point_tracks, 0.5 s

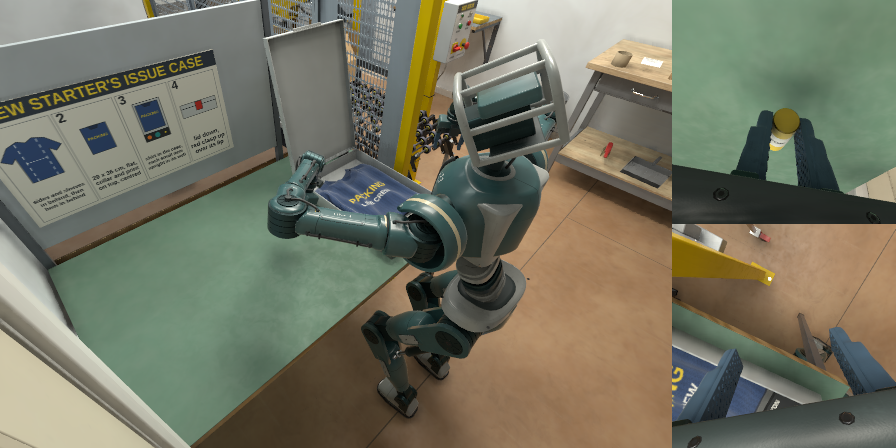R 423 -299 1338, 0 61 80, 99 10 -7, 77. L -143 -7 1135, -35 85 39, 66 52 -54, 21. Base. Camera 907, 2 -71 -70
0: (454.7, 117.8, 1.242)
1: (433.2, 143.4, 1.342)
2: (459.2, 145.4, 1.334)
10: (302.4, 187.9, 1.087)
11: (294.4, 224.2, 1.124)
12: (286.9, 217.7, 1.146)
base: (0.000, 0.000, 0.000)

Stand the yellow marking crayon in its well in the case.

0: (454.8, 117.8, 1.242)
1: (433.3, 143.4, 1.341)
2: (459.2, 145.4, 1.334)
10: (315.5, 178.6, 1.075)
11: (312.2, 214.0, 1.131)
12: (305.7, 208.5, 1.150)
